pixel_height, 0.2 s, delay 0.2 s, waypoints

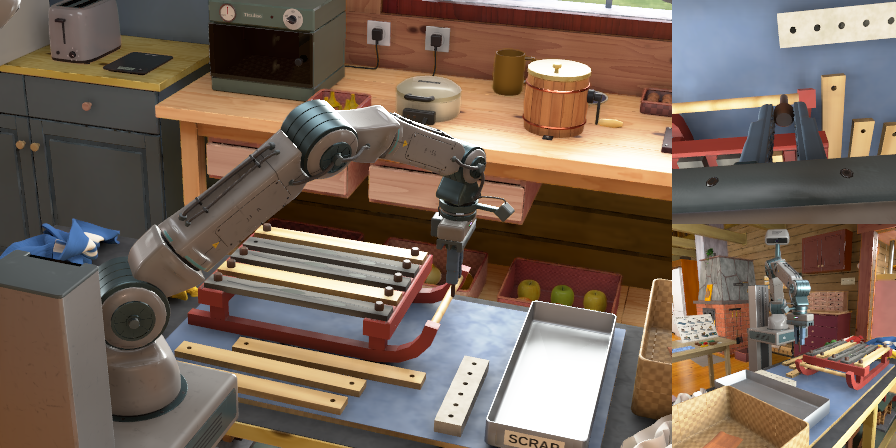R 228 909 1747, 0 100 0, -34 0 -94, 16. Base. Camera 1117, 0 42 91, 100 -1 0

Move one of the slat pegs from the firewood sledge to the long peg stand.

R475329108500502500484 B500500500
